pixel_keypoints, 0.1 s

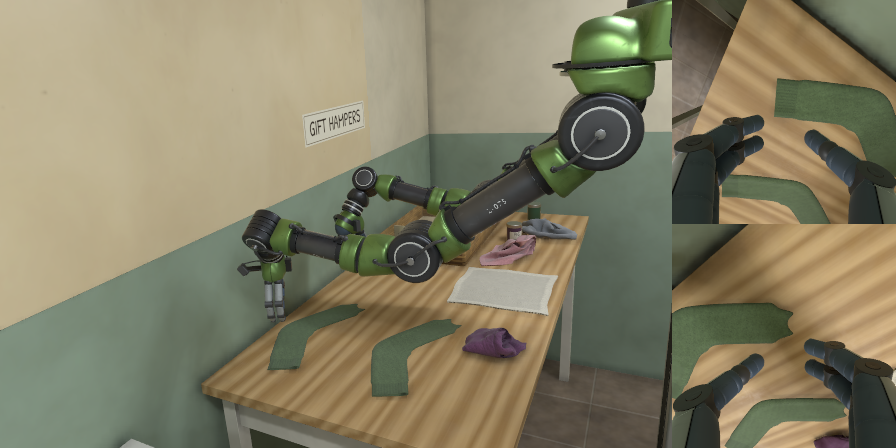R 48 109 1563, 8 95 29, 83 -22 51, 40, tips 0 -29 145, 12 28 147, -12 28 147. L -138 209 1292, 8 95 29, 4 -29 96, 40, tips 0 29 145, 12 -28 146, -12 -28 146. Base. Camera 1500, -8 -95 -29

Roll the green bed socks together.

R513508505506571504525562506t500500500i500500500m500500500 L439574506445635503443649509t500500500i500501500m500500500 B500500500
